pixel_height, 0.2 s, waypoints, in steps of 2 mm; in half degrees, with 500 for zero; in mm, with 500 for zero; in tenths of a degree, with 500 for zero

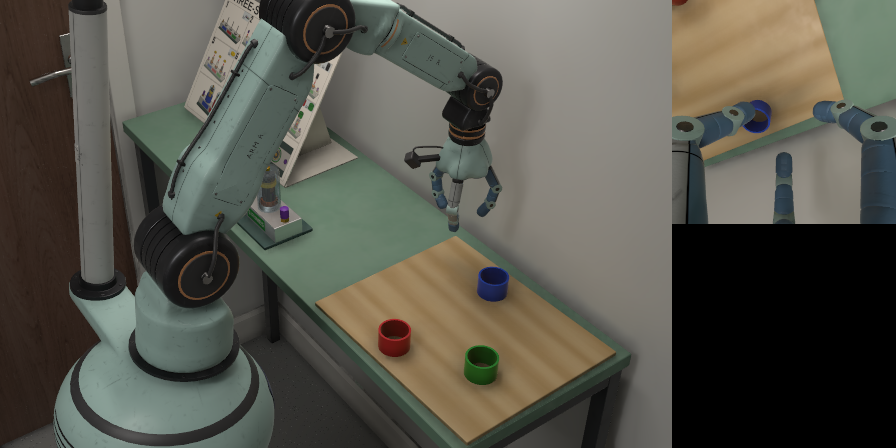R 204 985 1384, -1 100 0, 34 0 94, 62, tips 0 -39 147, 34 19 146, -34 20 147. Base. Camera 1991, -1 59 81, 100 1 0

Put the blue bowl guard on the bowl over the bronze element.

R482230491500477499500i501500500m500500500 B500500500
